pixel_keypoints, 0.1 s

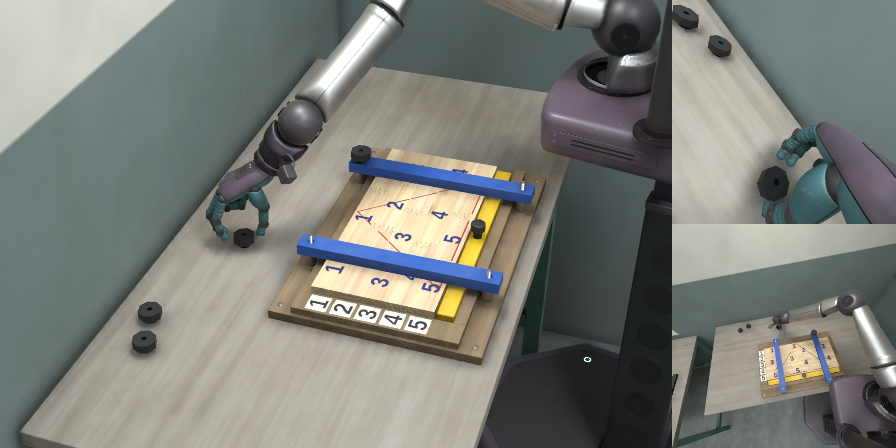R -169 11 1909, 2 81 59, -100 6 -5, 49, tips 15 14 125, 24 79 125, 7 79 125, -10 40 66, -21 39 59. Base. Camera 1148, -2 -81 -59

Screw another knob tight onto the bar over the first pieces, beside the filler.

R402432503427513503386516503t500500500i500500500m500500500r500500500l500500500 B500500500
